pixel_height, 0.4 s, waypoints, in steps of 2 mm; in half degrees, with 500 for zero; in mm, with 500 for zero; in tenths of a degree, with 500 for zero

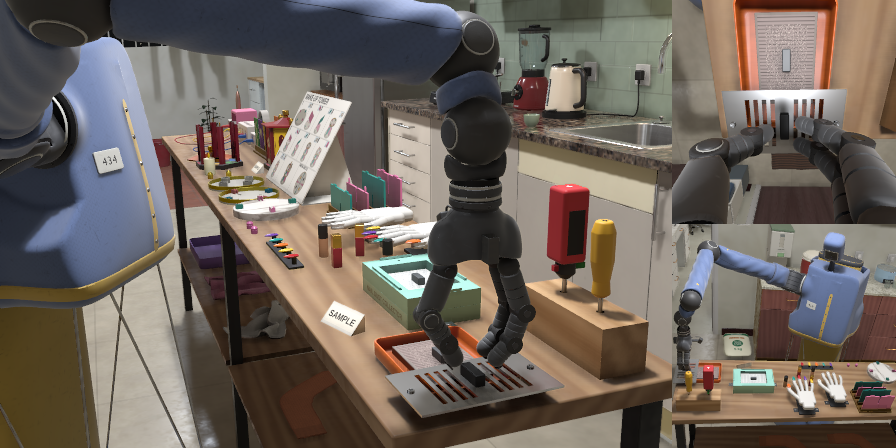R 152 379 832, 0 100 0, 97 0 25, 26, tips 0 -25 177, 15 24 178, -15 24 178. Base. Camera 1300, -1 25 97, 100 4 0

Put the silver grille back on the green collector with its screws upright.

R472361451500500500501t500500500i500500500m500500500 B500500500
